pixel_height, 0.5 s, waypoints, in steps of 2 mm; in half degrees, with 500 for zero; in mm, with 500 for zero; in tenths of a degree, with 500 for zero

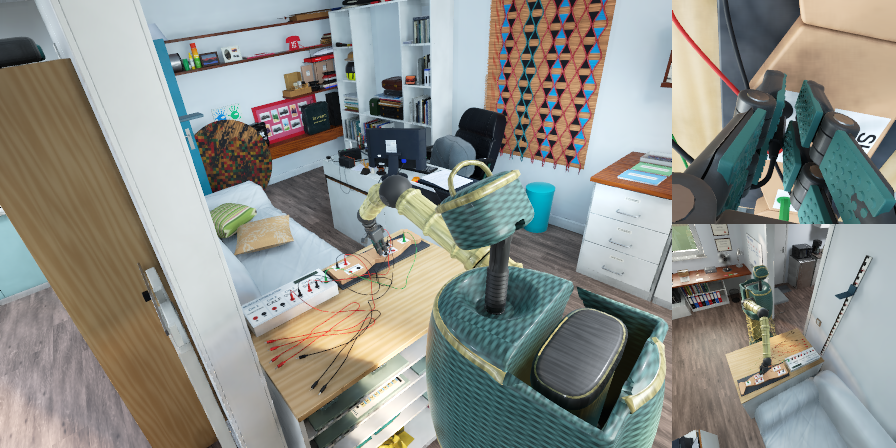R 91 1058 1611, 26 96 11, -42 1 91, 11. Base. Camera 1954, -6 48 88, 99 13 0

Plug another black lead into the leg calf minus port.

R381252437499500503489 B500500500
